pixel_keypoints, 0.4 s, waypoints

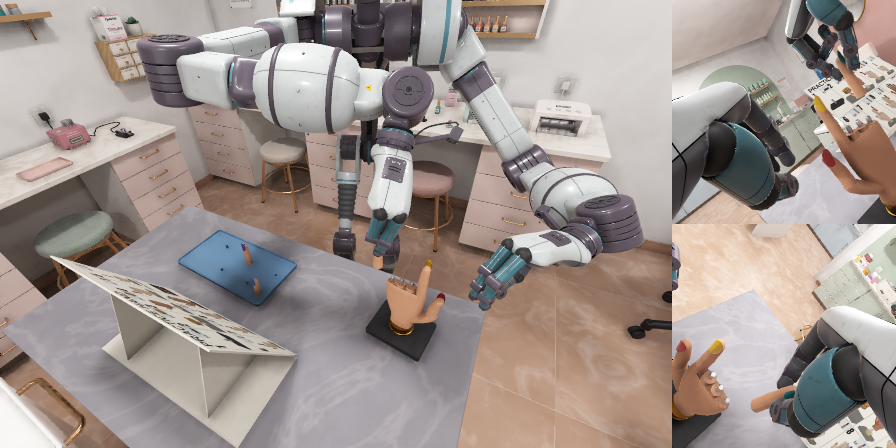R 79 34 575, -15 76 64, -23 60 -76, 2, tips 22 42 152, 24 74 154, 9 55 78. L 264 126 548, -56 78 27, 71 30 64, 10, tips 22 -43 153, 30 -73 155, 6 -73 155. Base. Camera 646, -6 -78 -62

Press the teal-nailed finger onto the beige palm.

R596450435574526449571534459t501508498i502492497m500499501 L698526498652606500644602493t500501500i500500500m500500500 B500500500
